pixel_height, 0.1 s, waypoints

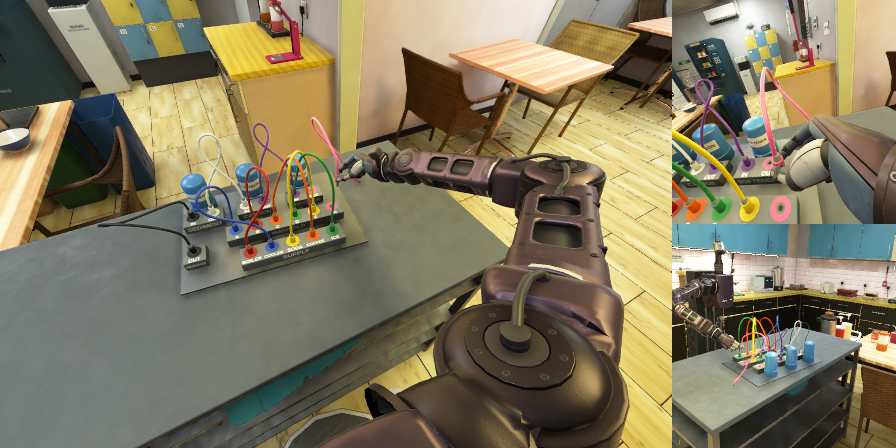R 7 448 558, -80 59 -7, -8 0 100, 1, tips 12 30 104, 13 50 105, 6 38 53, -9 36 47, -18 35 43. Base. Head -36 49. Camera 584, 0 75 66, 100 0 0

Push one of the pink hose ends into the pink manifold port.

R332190094500498496499t503526488i506474487m500499501r500499501l501499501 B500501500 E497499
